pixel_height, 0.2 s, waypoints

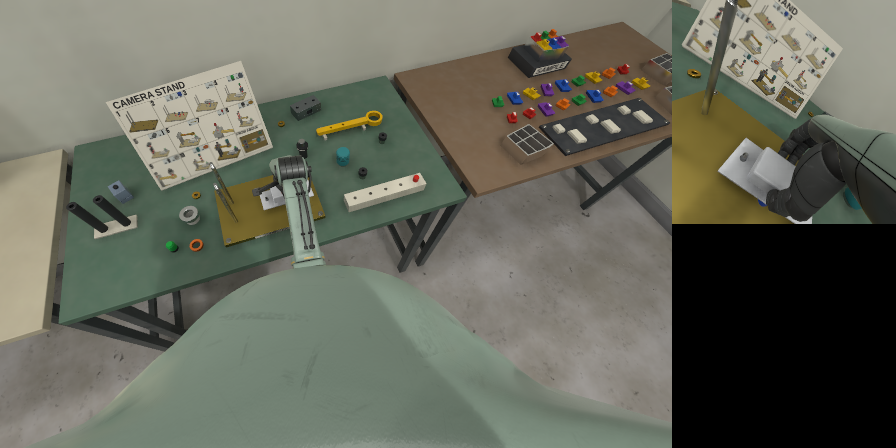R -167 819 588, 0 100 1, -33 -1 94, 45, tips 20 23 148, 30 87 150, 8 87 149, -13 51 67. Base. Camera 883, 0 87 49, 100 0 0

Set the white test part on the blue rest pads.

R284188063500500500486t500504500i500498500m500498500r500500500
